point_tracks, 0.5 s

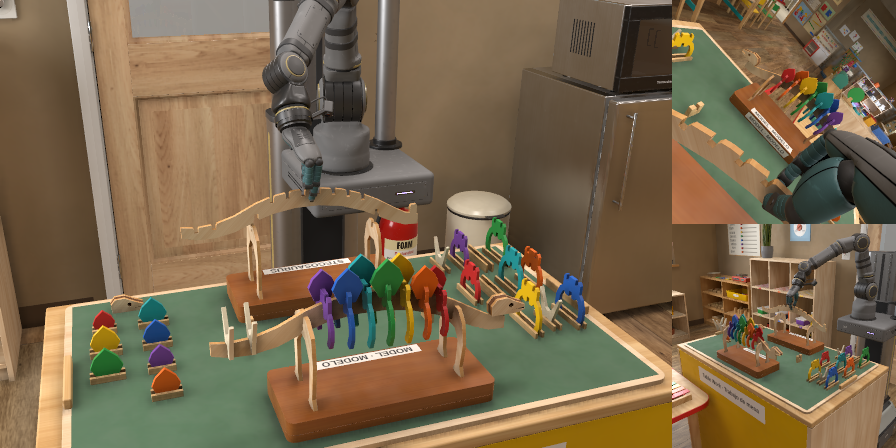R -45 -52 1254, -1 92 38, 31 37 -88, 0, tips 13 31 104, 14 46 105, 5 38 53. Base. Camera 653, 0 -92 -39
0: (308.5, 125.5, 1.208)
1: (307.5, 191.3, 1.263)
2: (310.7, 195.1, 1.245)
3: (0.013, 0.031, 0.104)
4: (0.014, 0.046, 0.105)
5: (0.005, 0.038, 0.053)
base: (0.000, 0.000, 0.000)

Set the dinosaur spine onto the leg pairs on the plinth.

0: (305.6, 128.8, 1.219)
1: (304.7, 193.6, 1.275)
2: (307.9, 197.5, 1.257)
3: (0.014, 0.038, 0.101)
4: (0.015, 0.040, 0.103)
5: (0.005, 0.037, 0.053)
